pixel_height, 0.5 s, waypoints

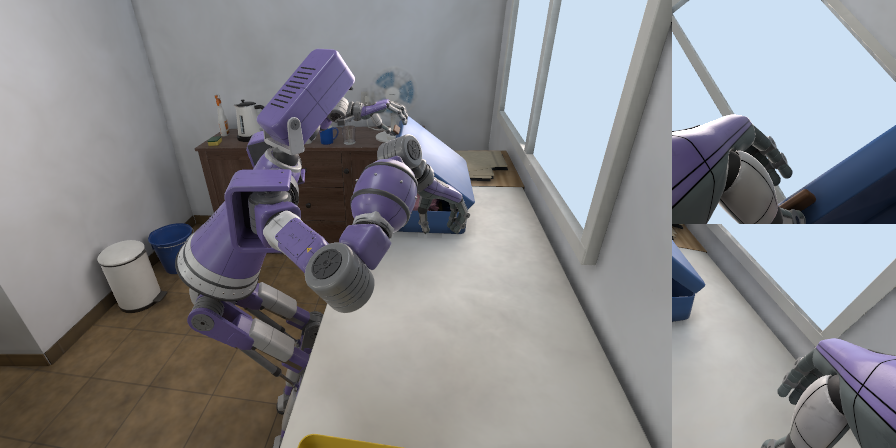R 208 467 788, 0 100 0, 98 0 22, 47, tips 15 16 124, 21 78 125, 4 78 125, -12 77 122. L 187 377 1319, 71 68 -17, -66 73 16, 35, tips 15 -20 124, 21 -70 126, 4 -71 126, -13 -71 122. Base. Camera 690, -4 49 87, 100 7 0

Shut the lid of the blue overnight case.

R438225223500500500501t499500500i500500499 L386140261496501484499t500498500i500500500m500500500r500500500 B500500500
